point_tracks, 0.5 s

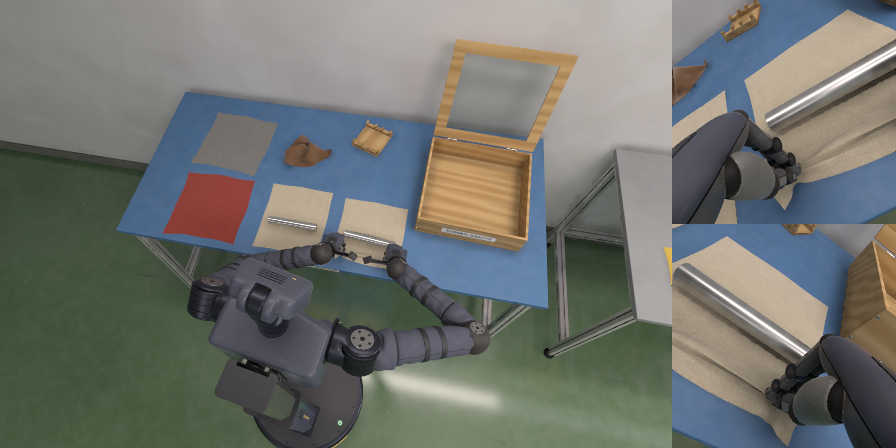R 193 140 1582, -8 44 89, 22 -87 45, 0, tips 15 45 124, 25 45 124, 5 48 124, -10 42 57, -22 42 51. L 19 106 1605, 15 49 86, -22 87 -45, 0, tips 16 -45 124, 24 -47 125, 7 -54 126, -10 -42 57, -21 -41 52. Base. Camera 2341, -4 -47 -88
0: (392.6, 247.6, 1.475)
1: (385.6, 262.4, 1.578)
2: (386.5, 257.6, 1.587)
3: (0.015, 0.045, 0.124)
4: (0.025, 0.045, 0.124)
5: (0.005, 0.048, 0.124)
6: (-0.010, 0.042, 0.057)
7: (-0.022, 0.042, 0.051)
10: (335.2, 236.1, 1.501)
11: (339.3, 252.9, 1.600)
12: (340.4, 248.2, 1.609)
13: (0.016, -0.045, 0.124)
14: (0.024, -0.047, 0.125)
15: (0.007, -0.054, 0.126)
16: (-0.010, -0.042, 0.057)
17: (-0.021, -0.041, 0.052)
base: (0.000, 0.000, 0.000)

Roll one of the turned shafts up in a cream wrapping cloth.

0: (393.6, 243.3, 1.461)
1: (386.7, 258.6, 1.563)
2: (387.5, 253.8, 1.572)
3: (0.017, 0.058, 0.119)
4: (0.022, 0.042, 0.122)
5: (0.005, 0.044, 0.122)
6: (-0.010, 0.043, 0.056)
7: (-0.021, 0.041, 0.051)
10: (335.5, 231.2, 1.486)
11: (339.7, 248.4, 1.585)
12: (340.8, 243.7, 1.594)
13: (0.016, -0.055, 0.121)
14: (0.022, -0.044, 0.123)
15: (0.006, -0.046, 0.123)
16: (-0.010, -0.043, 0.056)
17: (-0.021, -0.042, 0.051)
